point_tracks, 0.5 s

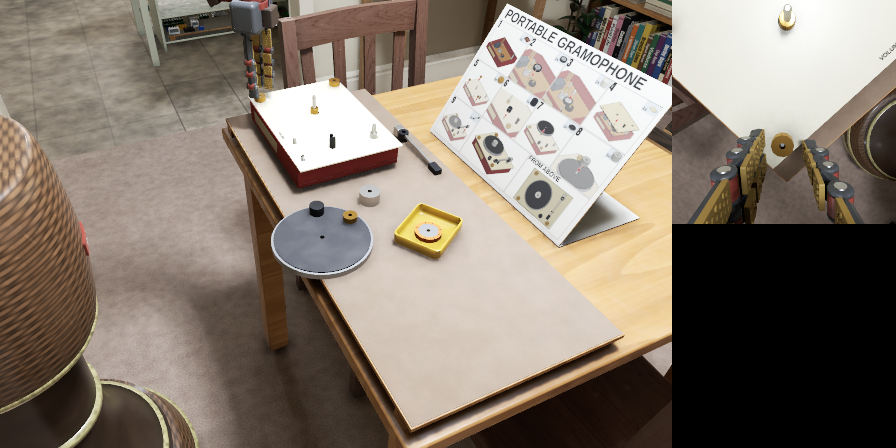R -162 -293 1154, -1 75 66, -30 63 -72, 37. Base. Camera 658, 0 -76 -65
0: (252.5, 25.7, 1.075)
1: (262.9, 76.5, 1.174)
2: (252.0, 88.6, 1.133)
base: (0.000, 0.000, 0.000)

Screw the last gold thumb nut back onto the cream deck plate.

0: (268.8, 30.2, 1.008)
1: (270.2, 83.8, 1.107)
2: (276.1, 97.0, 1.066)
